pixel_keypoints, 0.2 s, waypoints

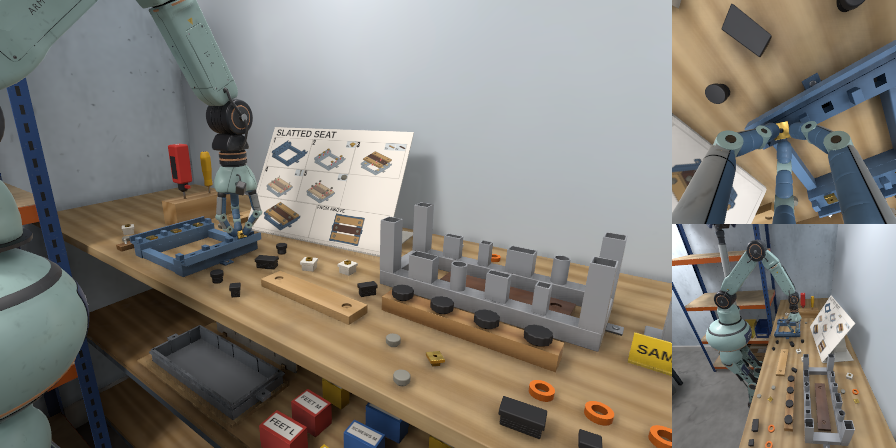R -224 11 947, 1 95 30, -99 -4 15, 14, tips 0 -15 147, 13 8 147, -13 8 147. Base. Camera 354, -2 -95 -30

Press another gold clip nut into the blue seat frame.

R399431501409506501397506500t500500500i500500500m500500500
